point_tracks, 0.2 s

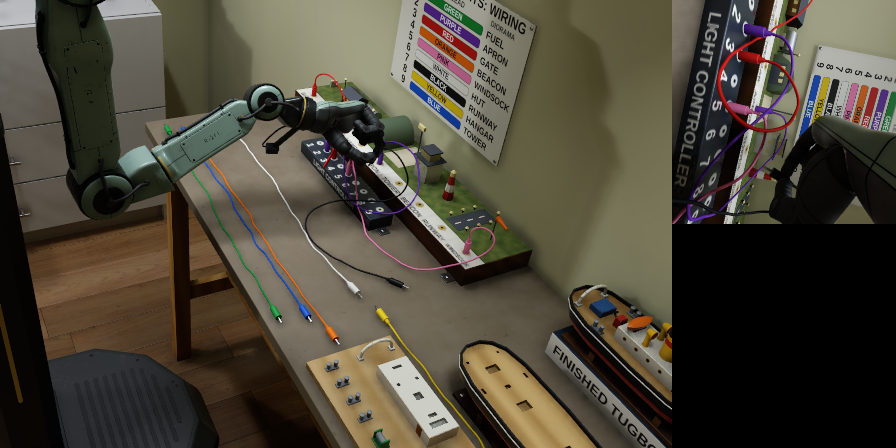R 89 -136 1505, 74 67 -6, 54 -54 65, 0, tips 23 43 128, 25 67 130, 8 54 76, -14 51 67. Base. Camera 916, 10 -79 -60
0: (335.1, 116.8, 1.512)
1: (376.1, 158.5, 1.498)
2: (381.0, 153.8, 1.511)
3: (0.023, 0.043, 0.128)
4: (0.025, 0.067, 0.130)
5: (0.008, 0.054, 0.076)
6: (-0.014, 0.051, 0.067)
base: (0.000, 0.000, 0.000)

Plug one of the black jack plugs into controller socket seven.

0: (334.2, 123.8, 1.521)
1: (375.0, 165.3, 1.508)
2: (379.9, 160.5, 1.521)
3: (0.026, 0.058, 0.122)
4: (0.028, 0.051, 0.120)
5: (0.008, 0.053, 0.076)
6: (-0.014, 0.051, 0.068)
